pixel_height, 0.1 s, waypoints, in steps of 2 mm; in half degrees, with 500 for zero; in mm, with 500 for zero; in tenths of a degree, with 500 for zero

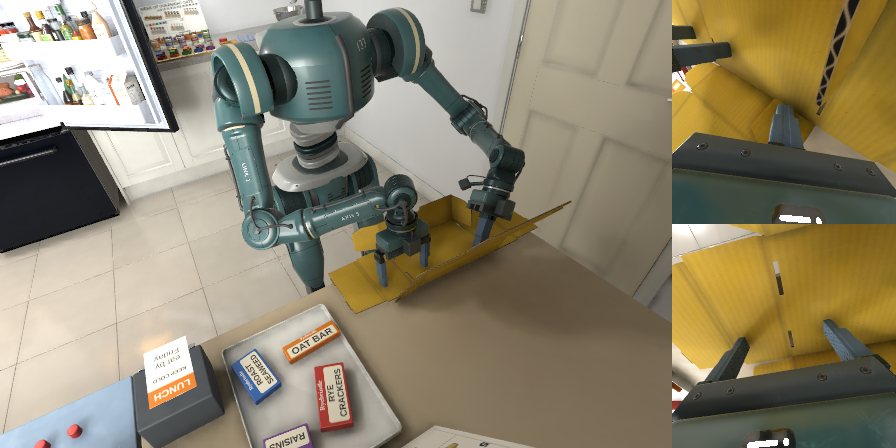R 105 638 594, 5 99 -10, 88 0 48, 104. L 292 623 654, -35 77 -53, 79 54 28, 0. Base. Camera 1513, -5 63 77, 100 8 0

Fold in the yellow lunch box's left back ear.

R402273432502500500499 L478244445500500500500 B500500500
